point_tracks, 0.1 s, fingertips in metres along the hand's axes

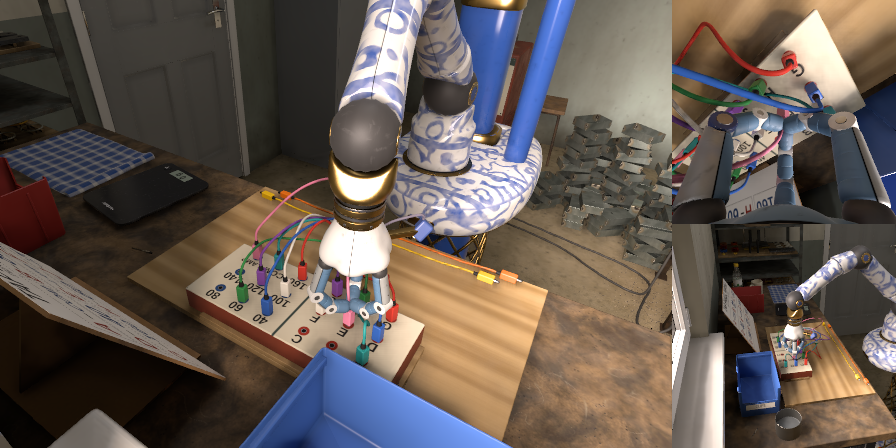R 20 114 592, -4 82 58, -20 56 -80, 1, tips 0 -9 132, 6 3 130, -8 7 133. Base. Camera 521, 3 -82 -58
0: (355.9, 236.1, 0.522)
1: (351.2, 300.8, 0.600)
2: (348.5, 311.8, 0.583)
3 thumb: (0.000, -0.009, 0.132)
4 index: (0.006, 0.003, 0.130)
5 middle: (-0.008, 0.007, 0.133)
base: (0.000, 0.000, 0.000)

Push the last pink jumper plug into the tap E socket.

0: (355.9, 242.9, 0.528)
1: (351.5, 306.2, 0.606)
2: (349.0, 316.8, 0.590)
3 thumb: (0.000, -0.001, 0.127)
4 index: (0.000, -0.001, 0.126)
5 middle: (0.003, -0.002, 0.124)
